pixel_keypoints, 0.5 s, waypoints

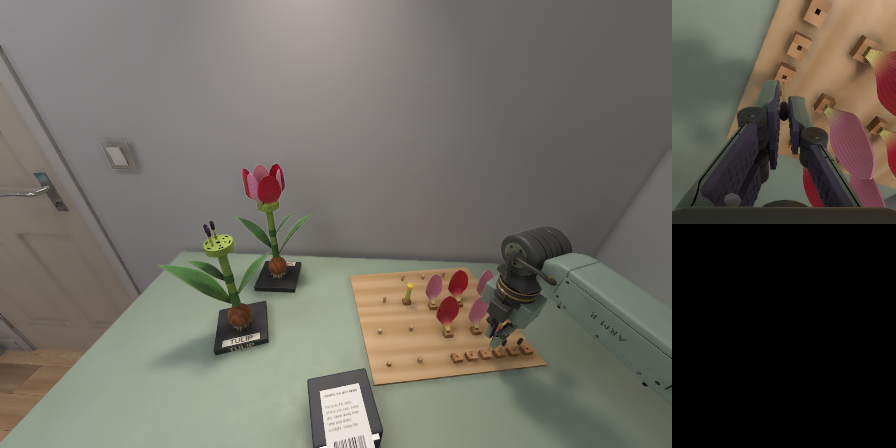R 350 241 552, 11 81 58, -51 -45 73, 7. Base. Head 14 31. Camera 593, 0 -85 -52

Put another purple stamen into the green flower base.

R655561430644627445635619434 B500500500 E499500
